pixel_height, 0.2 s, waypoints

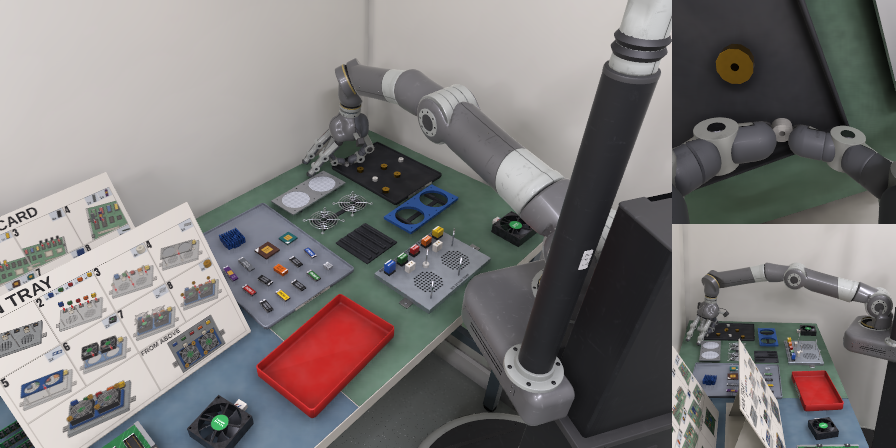R 7 873 1369, -7 99 9, -96 -5 -27, 7, tips 0 -17 158, 30 115 165, 0 13 160, -30 115 165. Base. Camera 885, -2 63 78, 100 3 0

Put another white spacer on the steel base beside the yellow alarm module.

R345153042500501500493t500505497i500488508m500492496r500487508 B500500500
